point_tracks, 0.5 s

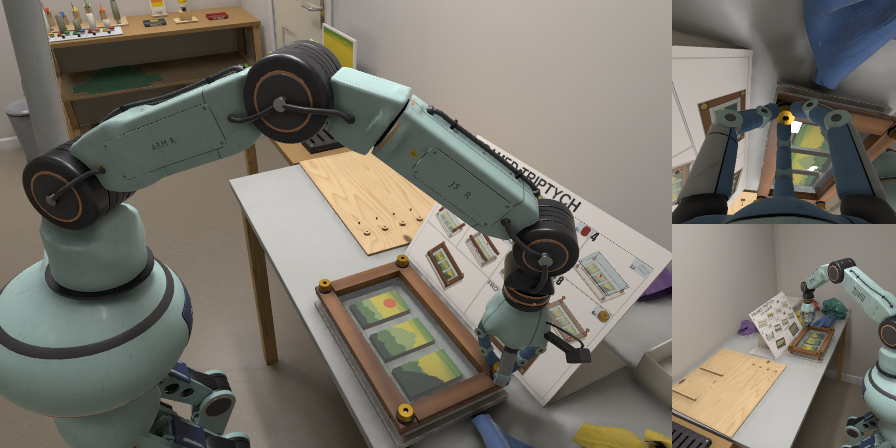R 256 219 718, 1 81 59, -99 8 -9, 15, tips 0 -14 146, 15 8 146, -14 8 147. Base. Camera 1478, -1 -81 -59
0: (518.6, 310.9, 0.647)
1: (512.0, 363.8, 0.719)
2: (490.2, 366.3, 0.716)
3: (0.000, -0.014, 0.146)
4: (0.015, 0.008, 0.146)
5: (-0.014, 0.008, 0.147)
base: (0.000, 0.000, 0.000)

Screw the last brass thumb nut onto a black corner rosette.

0: (518.8, 311.0, 0.647)
1: (508.1, 365.7, 0.717)
2: (494.3, 364.9, 0.718)
3: (0.000, -0.011, 0.144)
4: (0.008, 0.006, 0.144)
5: (-0.006, 0.005, 0.144)
